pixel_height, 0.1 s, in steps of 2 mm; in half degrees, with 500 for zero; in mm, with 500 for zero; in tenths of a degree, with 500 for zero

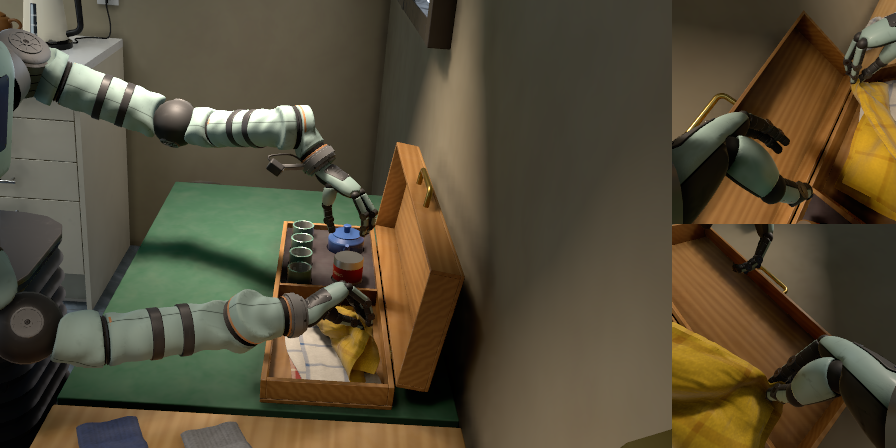R 88 597 1013, 73 63 27, 54 -77 32, 0, tips 13 31 106, 19 41 105, 3 40 106. L 61 528 1204, 16 98 -8, -88 18 44, 50, tips 13 -8 104, 18 -71 105, 3 -71 105. Base. Camera 1483, 3 40 92, 100 -8 0

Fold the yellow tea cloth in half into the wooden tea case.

R367318442501496497500t501519493i498489495m501494497 L347227477500500500501t500500500i500500500m500500500 B500500500
